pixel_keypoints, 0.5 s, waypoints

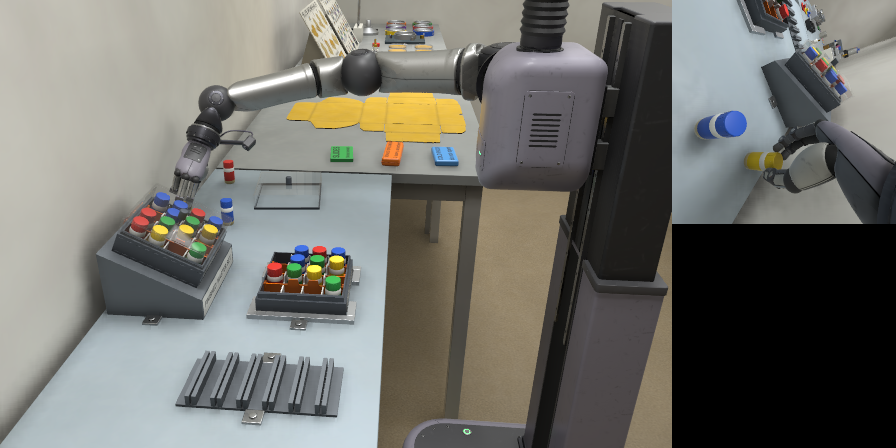R -287 -41 1193, -33 84 44, -9 43 -90, 21, tips 12 22 105, 20 56 106, 5 56 106, -9 34 55. Base. Camera 533, 0 -90 -43

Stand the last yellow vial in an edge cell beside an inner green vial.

R366385500353464493350470507t501513497i498493499m500493498r500500498
